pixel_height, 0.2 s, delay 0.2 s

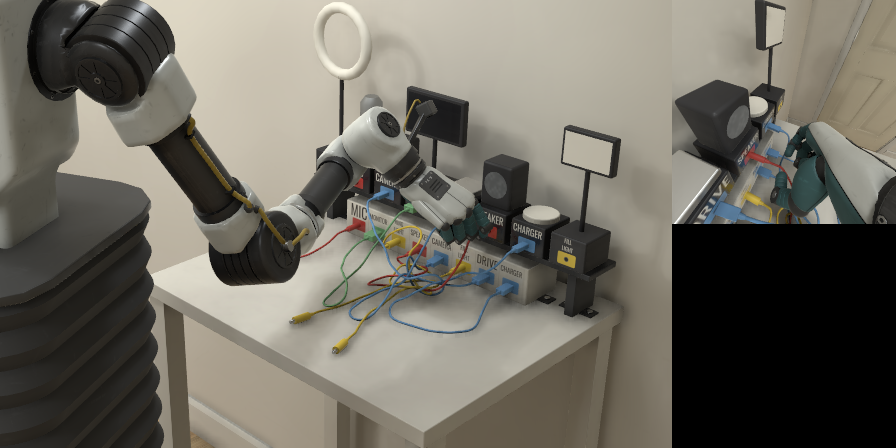R 208 699 1526, 32 88 34, 73 0 -69, 13, tips 17 28 107, 17 67 108, 6 44 70, -10 41 61, -22 39 56. Base. Camera 809, 0 41 91, 100 -1 0

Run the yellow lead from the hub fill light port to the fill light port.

R445237111499469501499t500500500i500499500m500499504r500498504l500500504 B500500500
